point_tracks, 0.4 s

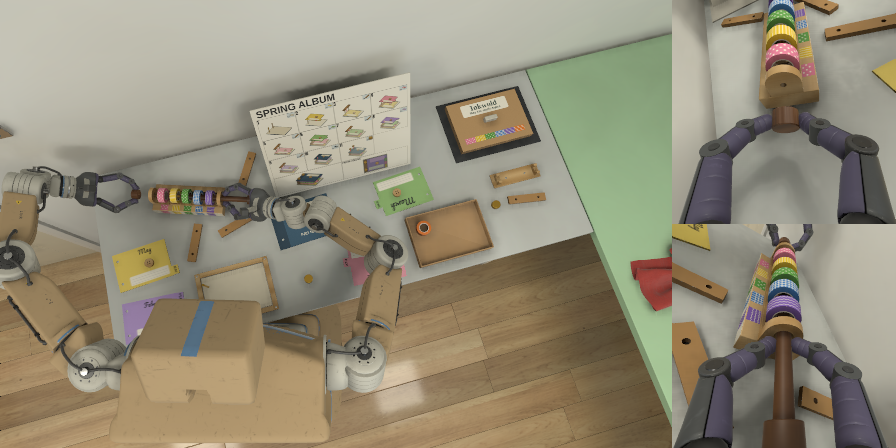R -311 -72 1261, -88 -18 44, 6 -96 -27, 11, tips 0 -15 146, 0 13 147. L -580 -87 1263, 78 6 62, -5 100 -4, 21, tips 0 21 145, 0 -17 145. Base. Camera 1264, 1 -24 -97
0: (259.9, 204.4, 1.208)
1: (226.3, 203.0, 1.265)
2: (226.2, 192.4, 1.257)
3: (0.000, -0.015, 0.146)
4: (0.000, 0.013, 0.147)
10: (85.2, 187.9, 1.189)
11: (132.2, 199.7, 1.262)
12: (133.1, 185.6, 1.264)
13: (0.000, 0.021, 0.145)
14: (0.000, -0.017, 0.145)
base: (0.000, 0.000, 0.000)

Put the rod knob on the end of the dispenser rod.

0: (259.7, 204.5, 1.208)
1: (226.2, 204.5, 1.267)
2: (226.0, 190.8, 1.256)
3: (0.000, -0.019, 0.146)
4: (0.000, 0.018, 0.147)
10: (85.1, 188.0, 1.189)
11: (132.2, 197.2, 1.263)
12: (132.9, 188.1, 1.264)
13: (0.000, 0.002, 0.137)
14: (0.000, 0.010, 0.132)
